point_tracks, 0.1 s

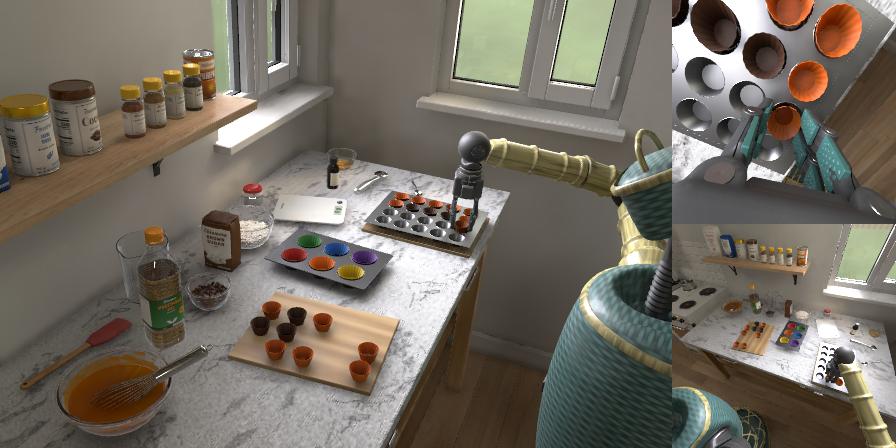R 368 -9 1822, -5 87 49, 97 15 -18, 38. Base. Camera 913, 4 -88 -48
0: (467.4, 182.7, 1.764)
1: (451.3, 218.4, 1.827)
2: (471.3, 221.4, 1.817)
base: (0.000, 0.000, 0.000)

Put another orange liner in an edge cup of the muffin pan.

0: (467.7, 183.6, 1.764)
1: (449.1, 218.9, 1.829)
2: (473.9, 222.6, 1.817)
